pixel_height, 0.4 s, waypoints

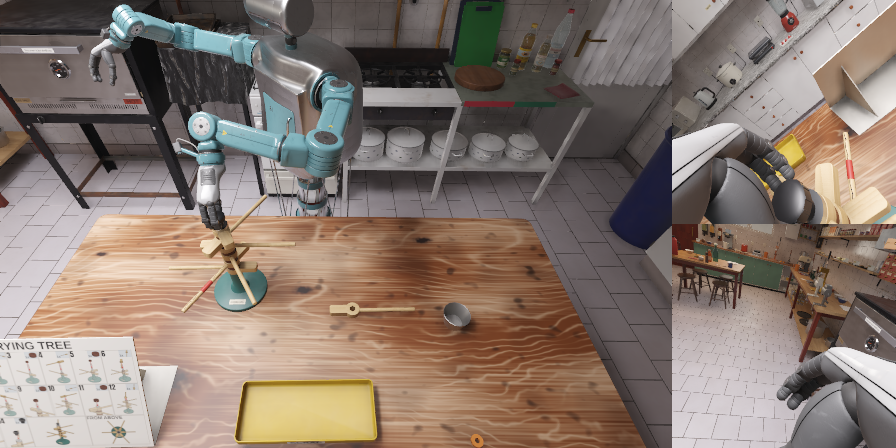R -795 537 1189, -18 90 -40, -91 0 41, 56, tips 15 11 124, 21 82 125, 4 83 125. L -306 642 631, 0 100 0, -12 0 99, 42, tips 10 -17 124, 23 -75 125, 3 -74 125. Base. Camera 979, 0 73 69, 100 0 0

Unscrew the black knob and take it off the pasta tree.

R103079442500500500501t500500500i500500500m500501500 L215216336500573500504t504501501i499498500m501497501 B500500500
